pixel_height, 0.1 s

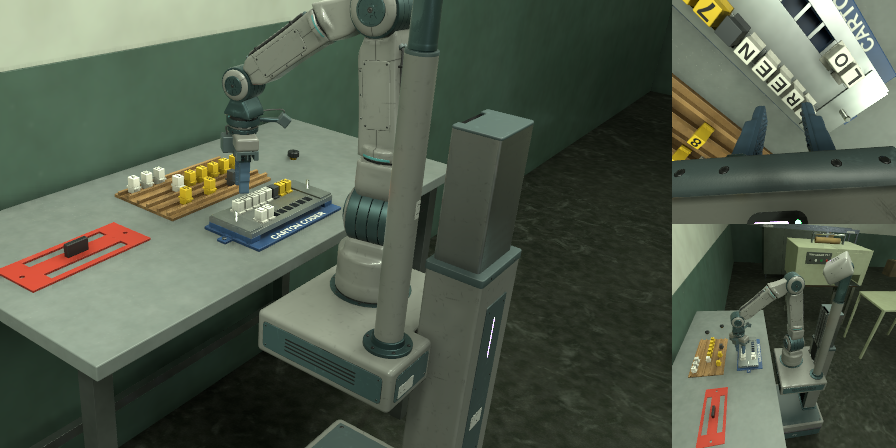R -160 636 1511, 0 100 0, 29 0 -96, 36. Base. Camera 723, 3 43 90, 100 -7 0

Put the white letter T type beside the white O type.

R231180087500532501500 B500500500
